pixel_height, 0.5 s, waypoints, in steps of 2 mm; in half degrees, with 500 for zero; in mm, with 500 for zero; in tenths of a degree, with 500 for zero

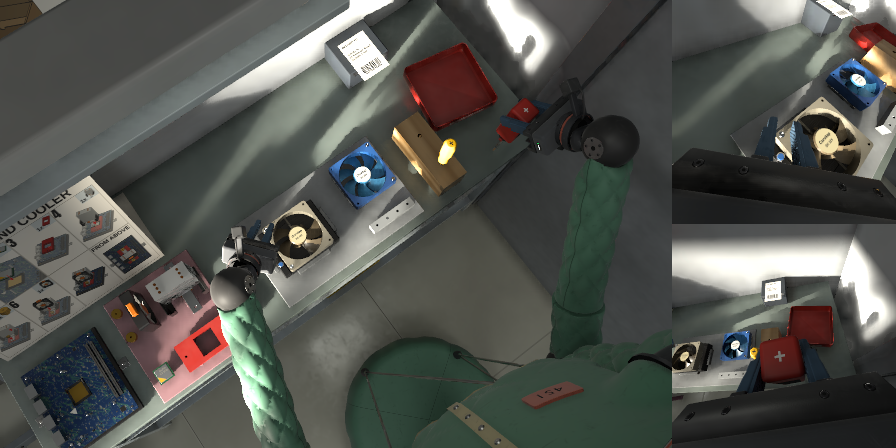R 356 1023 460, -50 67 55, 74 0 67, 42. L -157 1241 280, 19 64 74, 97 0 -25, 20. Base. Camera 2135, 0 97 23, 100 0 0

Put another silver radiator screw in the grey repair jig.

R515112556500499500490 L264227440500501500500 B500501500
